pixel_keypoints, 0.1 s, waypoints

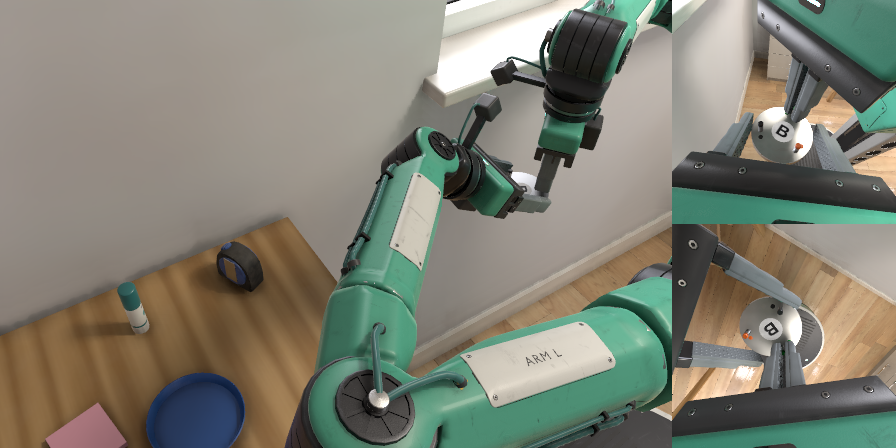R 291 -61 876, 0 69 72, 38 -67 64, 5. L 260 -54 881, 77 8 63, 44 65 -62, 74. Camera 1645, 0 -69 -73

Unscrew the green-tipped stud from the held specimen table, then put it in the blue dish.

R729327500704446494709419506 L628425500701470503665416496
